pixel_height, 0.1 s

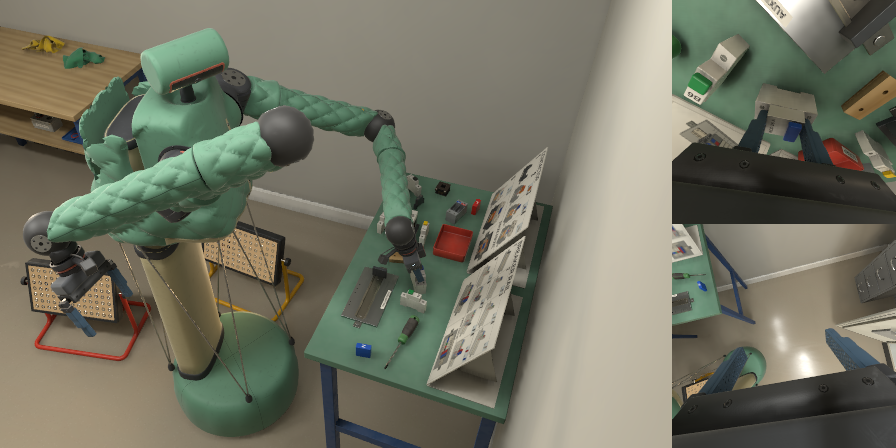R -508 1014 805, 37 90 -22, -39 -6 -92, 110. L 227 1474 1306, 33 94 4, -11 0 99, 44. Base. Camera 1534, -2 69 72, 100 3 0

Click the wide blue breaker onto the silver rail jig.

R107310520500500500500 L417268077500498500490 B500500500
